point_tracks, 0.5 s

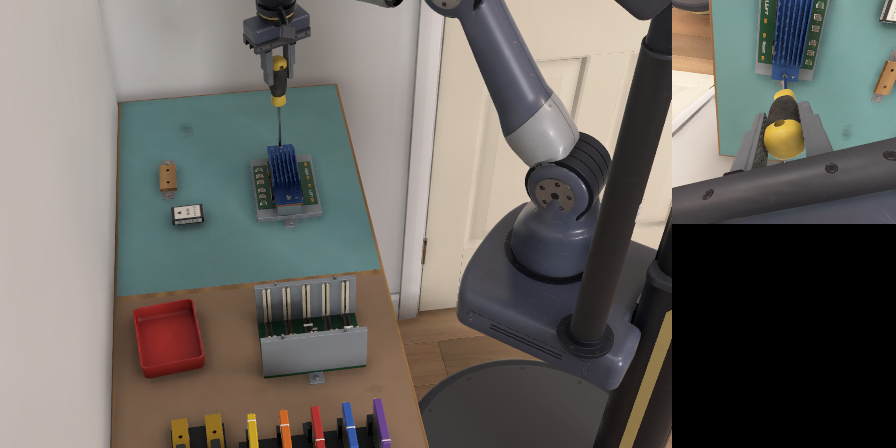R -104 -272 1781, -1 73 69, -84 37 -40, 31. Base. Camera 1245, 0 -72 -69
0: (275.4, 15.5, 1.698)
1: (289.5, 68.8, 1.791)
2: (265.3, 77.4, 1.771)
base: (0.000, 0.000, 0.000)

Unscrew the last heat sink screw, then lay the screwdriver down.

0: (275.9, 16.1, 1.702)
1: (277.1, 70.3, 1.792)
2: (278.9, 76.6, 1.778)
